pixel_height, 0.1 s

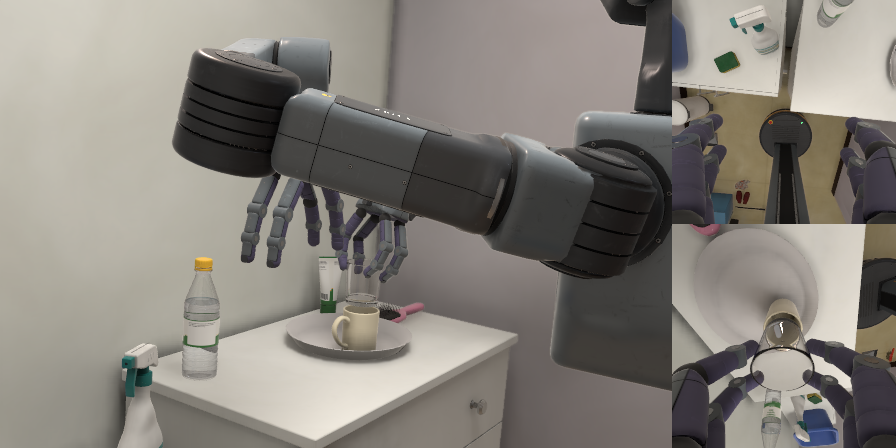R 82 363 1651, -24 95 -20, 65 0 -76, 58, tips 22 -40 175, 22 37 176, -22 35 175, -22 -37 175. L -45 238 1210, 0 100 0, 51 0 86, 151, tips 22 88 176, 22 -88 176, -22 -88 176, -22 88 176. Camera 544, 1 16 99, 100 -6 0

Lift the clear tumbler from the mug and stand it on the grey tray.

R364262193500500500485t500511498i500482496m500483496r500519496 L294245305
